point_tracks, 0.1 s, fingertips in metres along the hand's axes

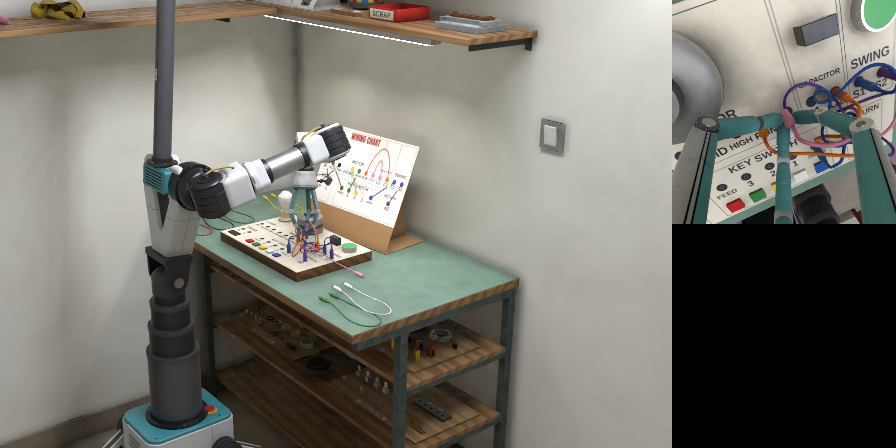R -103 27 2990, -2 100 7, -20 7 -98, 4, tips 0 -7 198, 11 9 200, -4 1 198. Base. Camera 1935, 0 -94 -34
0: (304.4, 195.0, 2.982)
1: (304.8, 231.0, 3.002)
2: (303.1, 231.6, 2.978)
3 thumb: (0.000, -0.007, 0.198)
4 index: (0.011, 0.009, 0.200)
5 middle: (-0.004, 0.001, 0.198)
base: (0.000, 0.000, 0.000)

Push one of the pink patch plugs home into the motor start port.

0: (305.4, 197.1, 2.980)
1: (305.8, 233.1, 3.000)
2: (304.1, 233.7, 2.976)
3 thumb: (0.000, 0.005, 0.194)
4 index: (-0.006, -0.003, 0.192)
5 middle: (0.011, -0.006, 0.191)
